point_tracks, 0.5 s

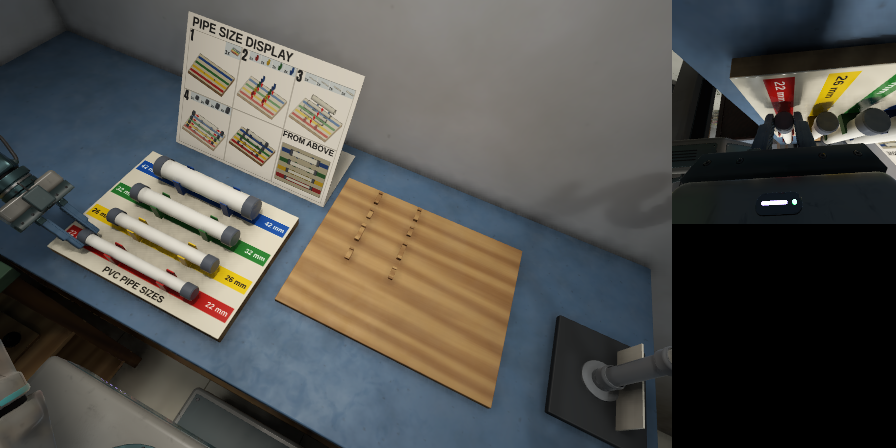R -488 23 698, 57 67 47, 43 -74 53, 27. Base. Camera 1493, 9 -55 -83
0: (22.5, 190.6, 0.641)
1: (73.4, 244.1, 0.685)
2: (92.7, 225.7, 0.710)
base: (0.000, 0.000, 0.000)

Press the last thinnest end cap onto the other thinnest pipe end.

0: (30.2, 194.8, 0.638)
1: (86.3, 242.9, 0.689)
2: (94.8, 234.6, 0.701)
